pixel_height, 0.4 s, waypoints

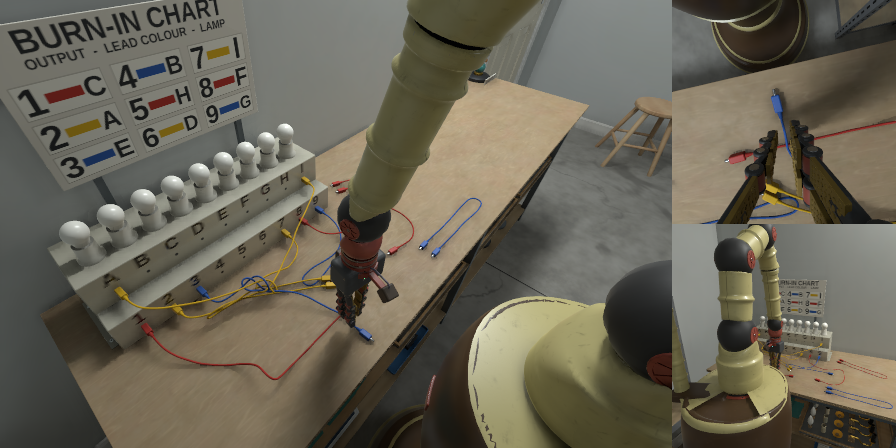R 50 630 381, -1 100 0, -79 0 -61, 16. Base. Camera 688, 2 70 72, 100 -2 0

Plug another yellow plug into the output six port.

R344295073499579500528 B501500500
